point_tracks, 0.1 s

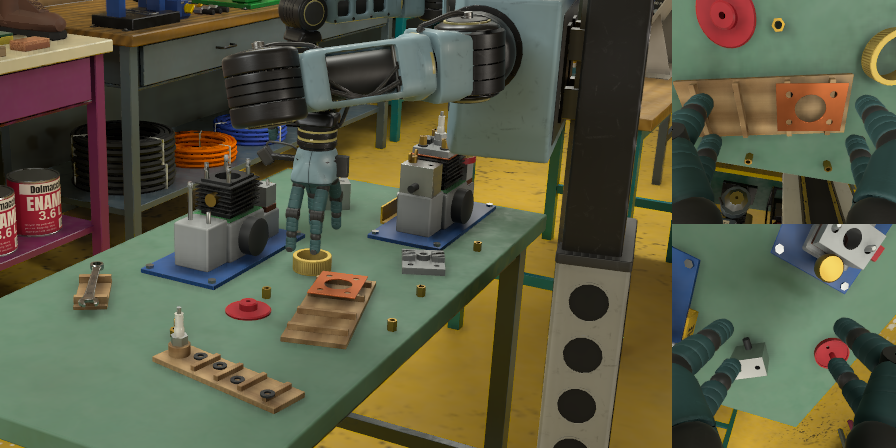R -68 -169 1953, -5 95 32, -100 -4 -1, 75, tips 19 -46 131, 19 46 131, -19 46 132, -19 -46 132. L -33 11 1626, -4 95 31, 26 -29 92, 108, tips 19 62 131, 19 -62 131, -19 -62 131, -19 62 131. Base. Camera 648, 3 -95 -32
0: (300.0, 66.0, 1.915)
1: (323.7, 132.3, 1.954)
2: (271.7, 129.9, 1.953)
3: (0.019, -0.046, 0.131)
4: (0.019, 0.046, 0.131)
5: (-0.019, 0.046, 0.132)
6: (-0.019, -0.046, 0.132)
10: (315.8, 154.3, 1.589)
11: (324.5, 218.3, 1.685)
12: (301.5, 243.5, 1.567)
13: (0.019, 0.062, 0.131)
14: (0.019, -0.062, 0.131)
15: (-0.019, -0.062, 0.131)
16: (-0.019, 0.062, 0.131)
base: (0.000, 0.000, 0.000)

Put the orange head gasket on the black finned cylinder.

0: (319.5, 75.5, 1.988)
1: (342.9, 138.4, 2.030)
2: (292.5, 137.7, 2.022)
10: (334.2, 175.9, 1.620)
11: (341.9, 237.0, 1.717)
12: (321.1, 263.8, 1.600)
13: (0.019, 0.062, 0.132)
14: (0.019, -0.062, 0.132)
